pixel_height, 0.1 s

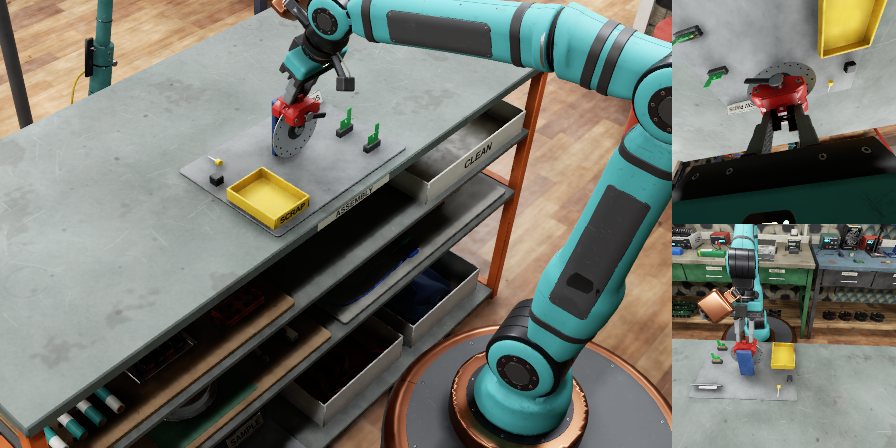R -31 916 1362, -30 91 27, -67 0 -74, 29. Camera 1071, 3 67 74, 100 -4 0

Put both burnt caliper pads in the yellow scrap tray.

R296090158500500500490
